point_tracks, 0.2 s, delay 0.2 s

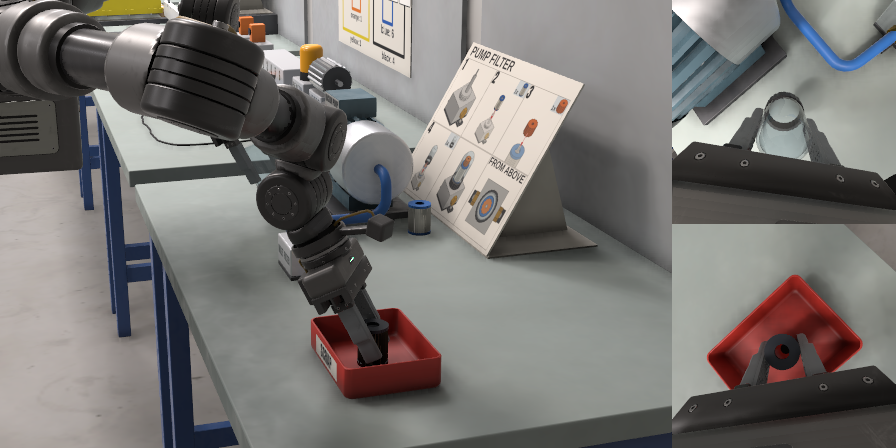R 46 145 1357, 46 87 17, -24 30 -92, 37. L -122 -97 1908, 45 85 27, -53 50 -69, 57. Base. Camera 596, -1 -95 -31
0: (327.9, 256.5, 1.337)
1: (378.1, 333.1, 1.384)
2: (368.4, 352.1, 1.331)
10: (230.2, 104.3, 1.876)
11: (250.4, 176.9, 1.882)
12: (276.5, 155.9, 1.935)
base: (0.000, 0.000, 0.000)

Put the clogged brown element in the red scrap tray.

0: (327.0, 260.9, 1.338)
1: (376.8, 338.0, 1.382)
2: (368.2, 355.3, 1.335)
10: (229.8, 104.1, 1.876)
11: (251.8, 175.3, 1.885)
12: (274.7, 157.0, 1.932)
